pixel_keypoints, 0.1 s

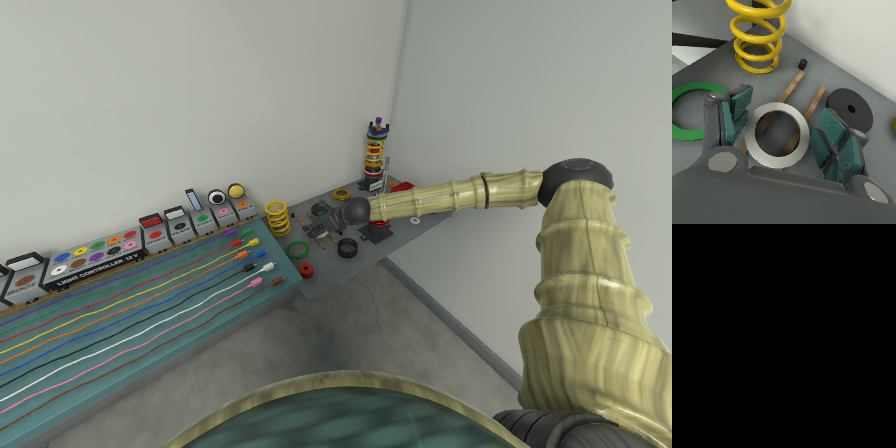R -77 2 859, -63 18 75, 56 -56 61, 84. Base. Camera 1342, 0 -74 -67

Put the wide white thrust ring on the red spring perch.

R501476461472497470488477463 B500500500
